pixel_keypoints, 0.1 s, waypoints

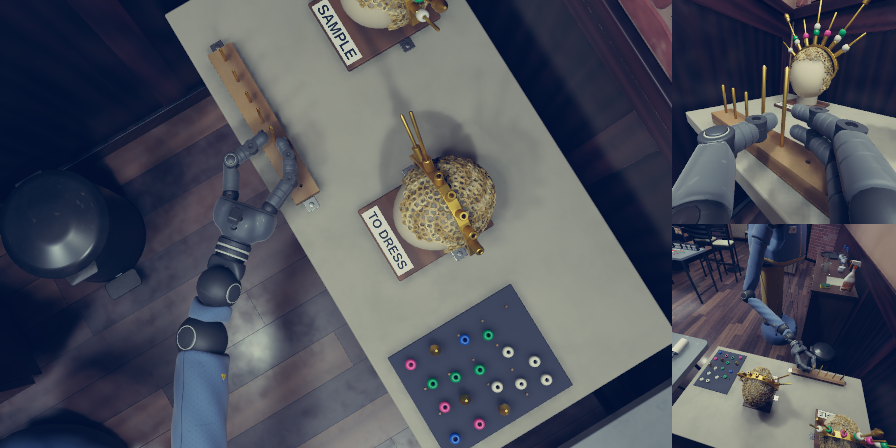R -115 -137 1477, 33 -94 9, 94 33 -5, 16, tips 0 -20 177, 15 18 178, -15 19 178. Base. Camera 1520, -1 -9 -100

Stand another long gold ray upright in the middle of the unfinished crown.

R413473501425373501447384500t500499499i500501500m500500500 B500500500
